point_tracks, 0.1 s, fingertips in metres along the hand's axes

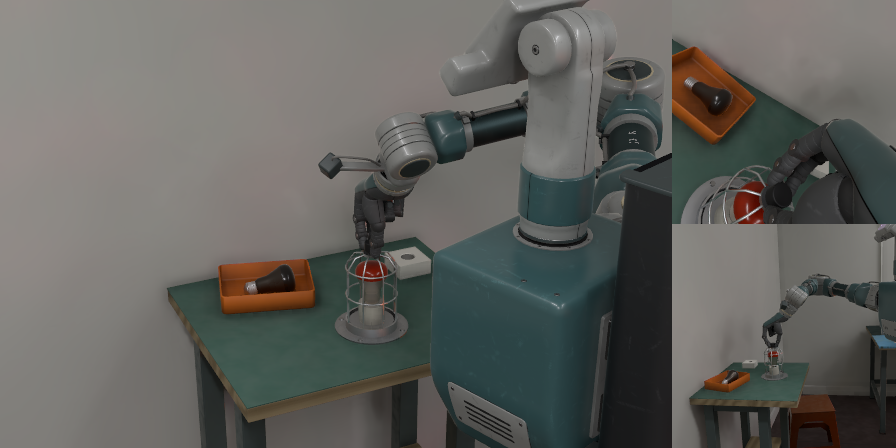R 54 30 1679, 0 91 42, -24 -41 88, 13, tips 14 30 124, 24 59 125, 6 58 124, -10 43 56, -22 41 51. Camera 862, -1 -91 -41
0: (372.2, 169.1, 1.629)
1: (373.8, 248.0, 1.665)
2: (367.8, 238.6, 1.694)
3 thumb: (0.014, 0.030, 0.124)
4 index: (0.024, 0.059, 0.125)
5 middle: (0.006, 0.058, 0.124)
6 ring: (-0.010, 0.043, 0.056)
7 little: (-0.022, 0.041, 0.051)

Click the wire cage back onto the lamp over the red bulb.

0: (372.5, 175.3, 1.632)
1: (374.0, 252.2, 1.673)
2: (370.3, 246.6, 1.691)
3 thumb: (0.016, 0.044, 0.121)
4 index: (0.023, 0.051, 0.122)
5 middle: (0.006, 0.053, 0.122)
6 ring: (-0.010, 0.044, 0.056)
7 little: (-0.021, 0.041, 0.052)
